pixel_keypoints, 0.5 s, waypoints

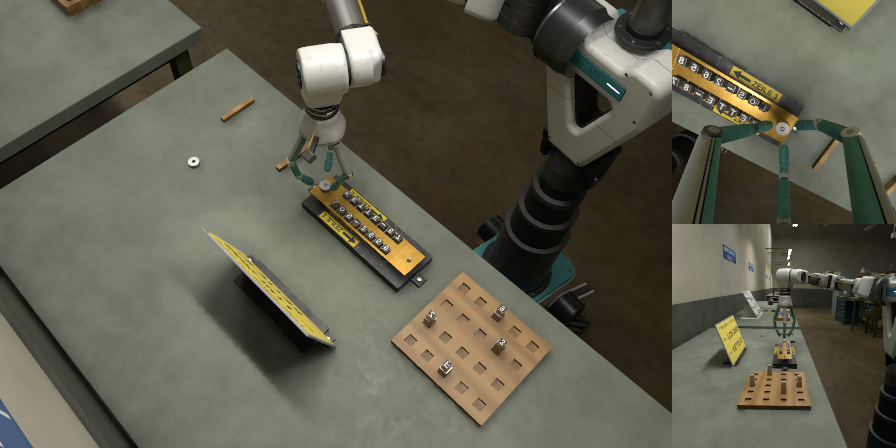R -24 -92 1240, 0 52 85, -70 -61 37, 39, tips 0 -26 199, 23 13 199, -22 13 199. Base. Camera 1090, 0 -52 -85

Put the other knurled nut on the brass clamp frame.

R447355508467418514436411501t500500501i500500500m499501500 B500500500
